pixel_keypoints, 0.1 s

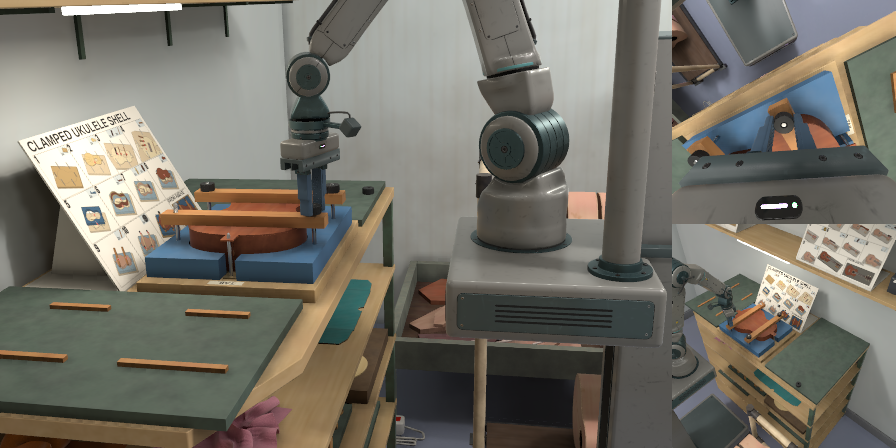R -40 -31 1303, 3 96 29, -55 26 -80, 27. Base. Camera 1346, -4 -96 -28

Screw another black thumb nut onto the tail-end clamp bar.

R473369500487469493466475506 B500500500
